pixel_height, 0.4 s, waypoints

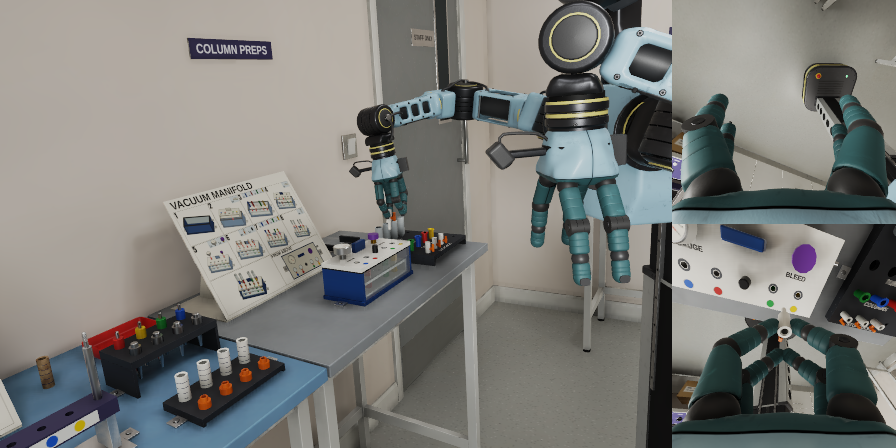R 119 274 1220, 14 99 -4, 35 -1 94, 8, tips 19 -11 130, 19 13 131, -19 4 128, -19 -7 129. L 245 185 543, 0 100 0, 5 0 100, 112, tips 19 66 131, 19 -66 131, -19 -66 131, -19 66 131. Base. Camera 451, -2 23 97, 100 9 0

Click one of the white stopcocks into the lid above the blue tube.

R366229160499500501492t500512495i500480490m500486492r500514493 L574250265500500500500 B500500500
